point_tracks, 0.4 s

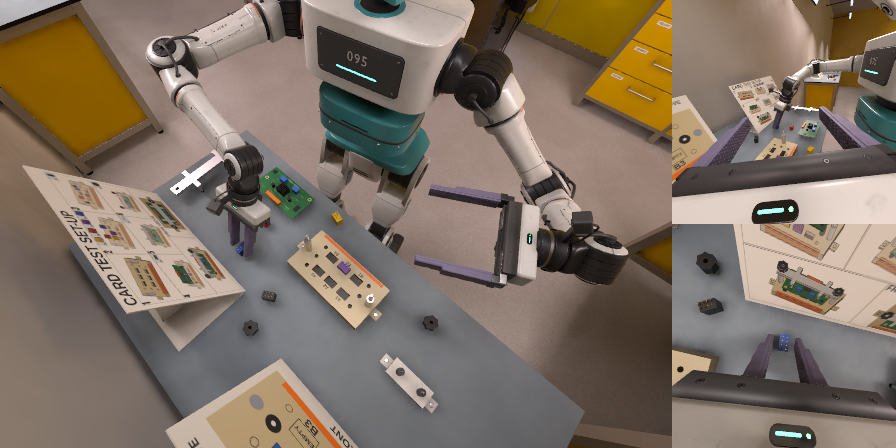R -245 56 789, -23 69 68, -79 -55 29, 39. L 165 1 537, -95 -22 23, 29 -88 37, 128. Base. Camera 754, 1 -47 -88
0: (241.7, 211.3, 0.707)
1: (248.7, 251.1, 0.781)
2: (232.7, 238.2, 0.798)
10: (501.5, 239.0, 0.509)
11: (435.5, 188.0, 0.564)
12: (420.3, 262.5, 0.510)
base: (0.000, 0.000, 0.000)

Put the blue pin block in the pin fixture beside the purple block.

0: (241.6, 211.3, 0.707)
1: (244.5, 247.8, 0.785)
2: (236.7, 241.5, 0.793)
